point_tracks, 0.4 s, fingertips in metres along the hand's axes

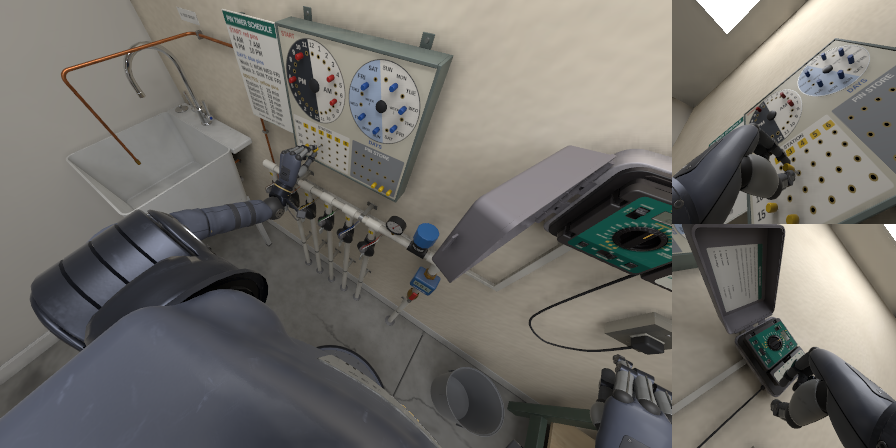R 447 234 364, 65 -38 66, -5 -89 -46, 11, tips 15 28 125, 16 64 125, 6 44 75, -10 40 66, -21 39 60. L -71 -229 715, 60 -66 46, 0 57 82, 0, tips 15 -36 124, 16 -58 126, 7 -45 62, -10 -42 57, -22 -42 51. Base. Head 36 55. Camera 1516, 0 -57 -82
0: (628.7, 445.2, 0.285)
1: (609.1, 374.4, 0.371)
2: (618.9, 363.0, 0.357)
3 thumb: (0.015, 0.028, 0.125)
4 index: (0.016, 0.064, 0.125)
5 middle: (0.006, 0.044, 0.075)
6 ring: (-0.010, 0.040, 0.066)
7 little: (-0.021, 0.039, 0.060)
10: (285.9, 171.1, 0.660)
11: (312.9, 152.8, 0.723)
12: (312.3, 147.4, 0.706)
13 thumb: (0.015, -0.036, 0.124)
14 index: (0.016, -0.058, 0.126)
15 middle: (0.007, -0.045, 0.062)
16 ring: (-0.010, -0.042, 0.057)
17 little: (-0.022, -0.042, 0.051)
base: (0.000, 0.000, 0.000)
head: (0.627, 0.961)

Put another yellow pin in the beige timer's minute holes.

0: (628.7, 445.1, 0.285)
1: (609.1, 374.3, 0.371)
2: (618.8, 363.0, 0.357)
3 thumb: (0.016, 0.029, 0.124)
4 index: (0.015, 0.065, 0.125)
6 ring: (-0.010, 0.040, 0.067)
7 little: (-0.021, 0.040, 0.059)
10: (291.1, 167.3, 0.670)
11: (317.3, 149.5, 0.733)
12: (316.8, 144.2, 0.717)
13 thumb: (0.017, -0.048, 0.120)
14 index: (0.018, -0.048, 0.122)
16 ring: (-0.011, -0.043, 0.056)
17 little: (-0.021, -0.041, 0.052)
